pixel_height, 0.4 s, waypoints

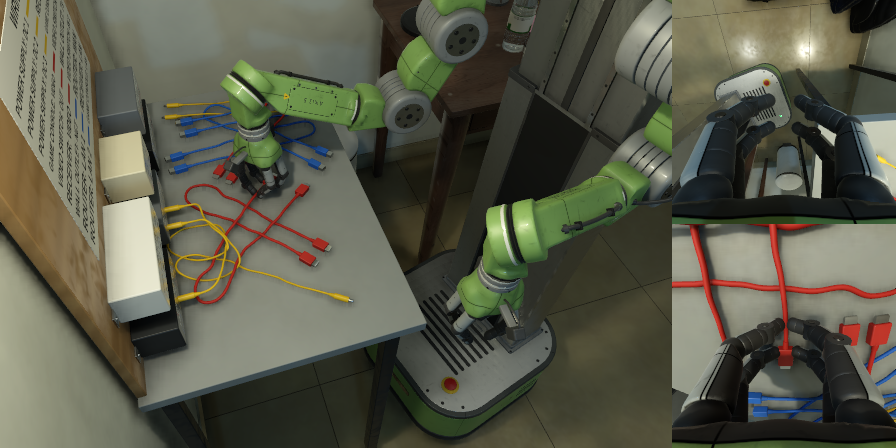R -151 825 767, 0 100 0, -87 0 50, 0, tips 18 -6 147, 18 11 147, -18 16 145, -18 -13 145. L 235 791 420, -1 100 0, -98 0 -20, 20, tips 18 18 147, 18 -18 147, -18 -18 147, -18 18 147. Base. Camera 841, 0 78 63, 100 0 0

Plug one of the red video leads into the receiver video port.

R260172056500502500499t500542464i500444444m500447453r500550454 L474325050500500500499t500499500i500499501m500500500r500501500 B500500500
